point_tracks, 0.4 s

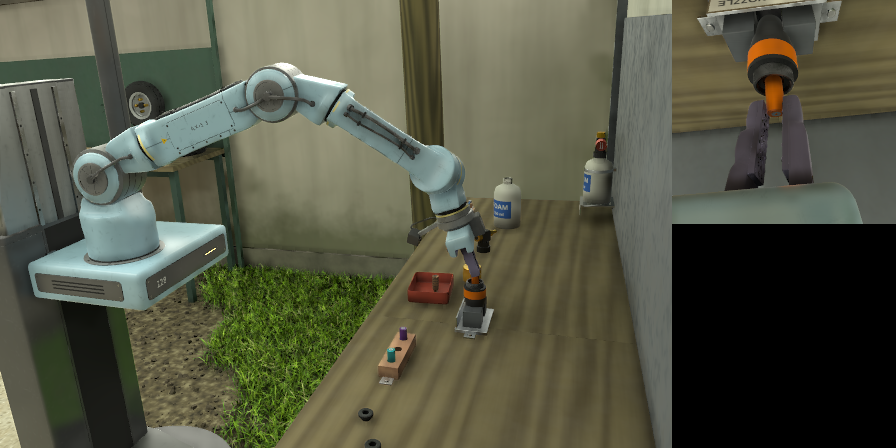R 258 79 1103, 39 90 20, 23 -31 92, 12. Base. Camera 534, -7 -95 -30
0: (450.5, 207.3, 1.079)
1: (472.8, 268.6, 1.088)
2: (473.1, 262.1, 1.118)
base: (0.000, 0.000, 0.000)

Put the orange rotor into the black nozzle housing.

0: (450.5, 212.4, 1.081)
1: (472.8, 273.0, 1.093)
2: (473.1, 267.3, 1.118)
base: (0.000, 0.000, 0.001)
